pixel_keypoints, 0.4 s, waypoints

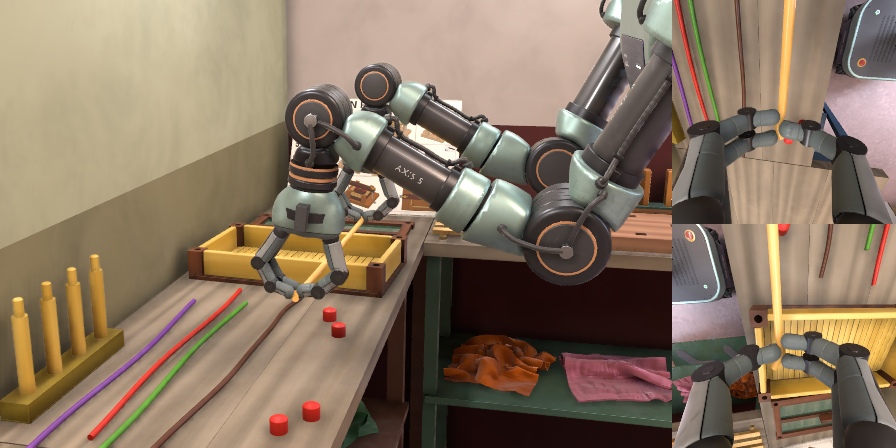R 42 -7 1383, -12 95 27, -97 -18 18, 0, tips 0 -11 130, 12 5 131, -12 4 131. L -46 94 1013, -11 95 30, 97 17 -18, 0, tips 0 4 128, 12 -12 131, -12 -13 129. Base. Camera 1278, 0 -97 -26

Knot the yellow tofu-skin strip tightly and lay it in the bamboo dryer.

R532391508529493507518490507t500509495i500492495m500494496 L472473502470610500455605500t500494496i500507497m500501500 B517406499
